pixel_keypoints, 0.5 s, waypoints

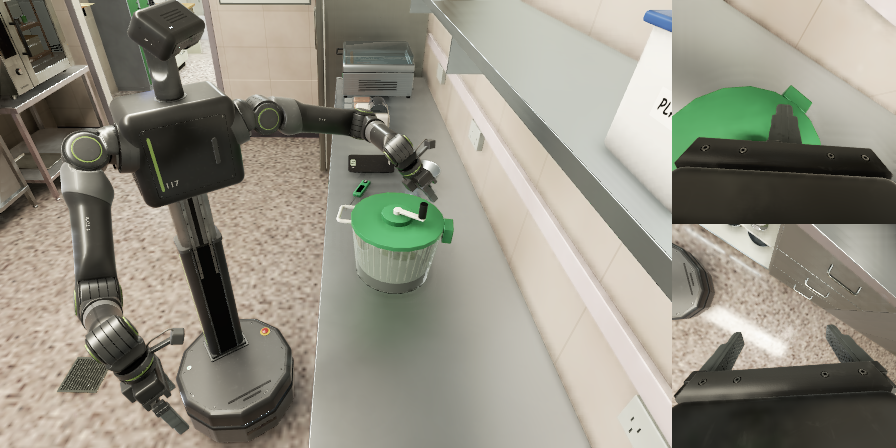R -326 365 821, 31 79 53, 53 33 -78, 110. L 295 -82 1243, 59 60 54, 36 40 -84, 0. Camera 1888, 0 -79 -61

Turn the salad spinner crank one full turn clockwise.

R306715500332738500346803500 L572437486595480478589476486
